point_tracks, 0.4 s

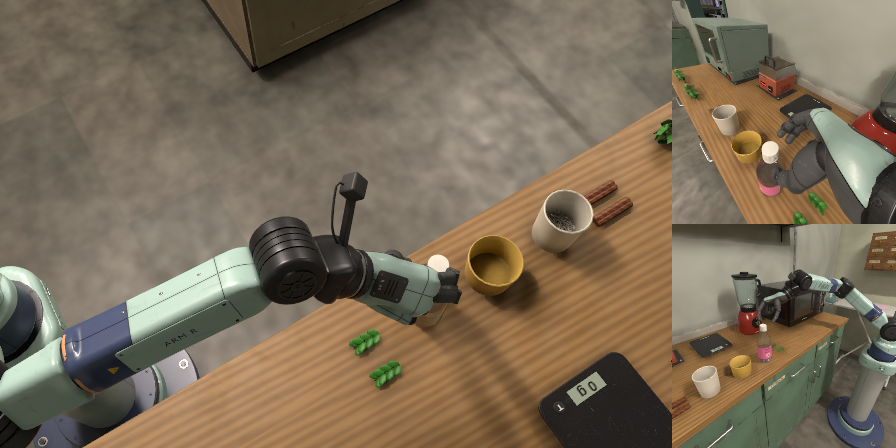R 120 62 867, 34 -5 94, 87 40 -29, 44, tips 12 20 123, 26 79 126, 7 78 126, -10 42 57, -22 41 52. Camera 1019, 0 -43 -90
0: (402.4, 280.8, 0.754)
1: (402.6, 259.3, 0.876)
2: (445.2, 279.2, 0.858)
3: (0.012, 0.020, 0.123)
4: (0.026, 0.079, 0.126)
5: (0.007, 0.078, 0.126)
6: (-0.010, 0.042, 0.057)
7: (-0.022, 0.041, 0.052)

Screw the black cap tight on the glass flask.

0: (337.2, 270.3, 0.707)
1: (331.3, 241.9, 0.836)
2: (407.3, 277.8, 0.804)
3: (0.014, -0.006, 0.124)
4: (0.024, 0.100, 0.125)
5: (0.007, 0.100, 0.125)
6: (-0.010, 0.042, 0.064)
7: (-0.021, 0.040, 0.057)
